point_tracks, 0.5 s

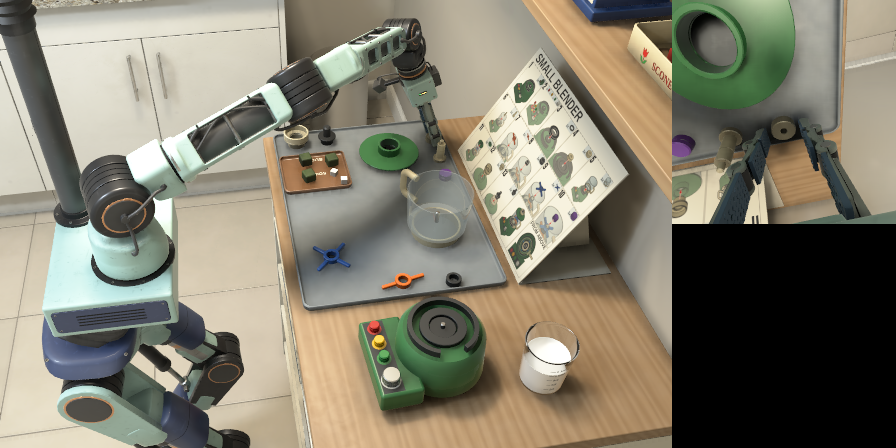R 226 -219 1726, 32 63 71, -22 -68 70, 43. Base. Camera 1080, 0 -72 -70
0: (418.9, 91.4, 1.641)
1: (435.5, 137.8, 1.704)
2: (427.1, 122.1, 1.748)
base: (0.000, 0.000, 0.000)

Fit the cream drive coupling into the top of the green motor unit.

0: (419.0, 91.3, 1.639)
1: (432.6, 132.1, 1.718)
2: (430.0, 127.0, 1.732)
